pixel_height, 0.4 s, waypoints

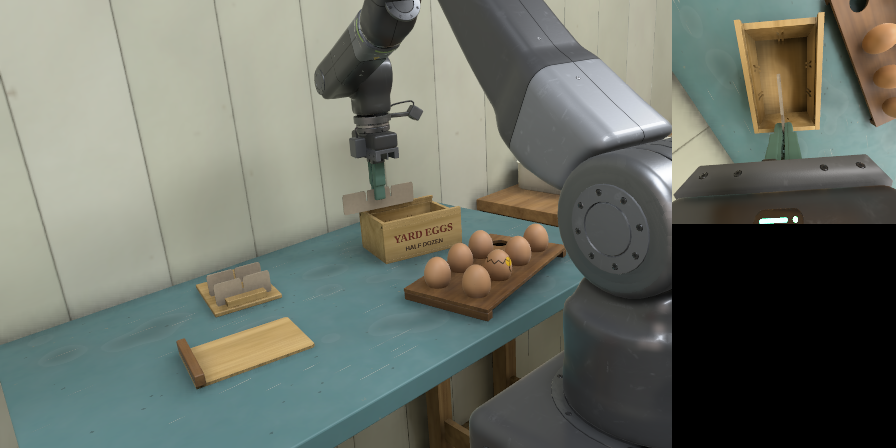R 52 281 1049, -1 100 0, 36 0 -93, 2. Base. Camera 405, -3 30 95, 99 11 0

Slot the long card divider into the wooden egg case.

R407187123501502499498 B500500500
